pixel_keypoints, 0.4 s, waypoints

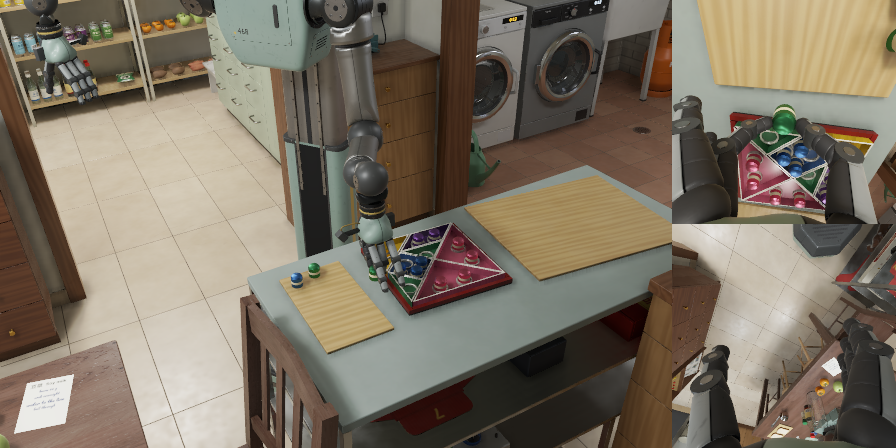R -702 -346 1659, 6 84 54, 87 22 -44, 126, tips 0 -75 145, 23 74 147, 0 74 147, -23 74 147. L 93 102 1509, 7 86 50, -41 -43 80, 25, tips 0 22 145, 23 -93 137, 0 -20 146, -23 -88 140. Base. Camera 1817, -6 -84 -54

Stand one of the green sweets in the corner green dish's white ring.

R220235500215297500253308500m500500500r500500500 L570503510568562505574571513t500496499i500504503m500506499r500501500 B500500500
